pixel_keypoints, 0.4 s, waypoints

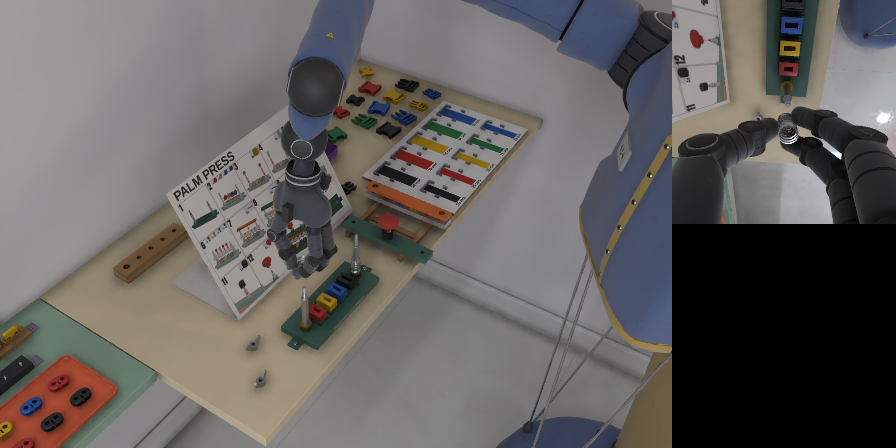R -67 73 1385, -6 81 59, 83 37 -43, 6, tips 0 -16 176, 15 16 178, -15 7 177. Camera 1156, 0 -76 -65

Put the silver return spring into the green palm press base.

R464523535462593533470599535t500504499i500490496m500501501
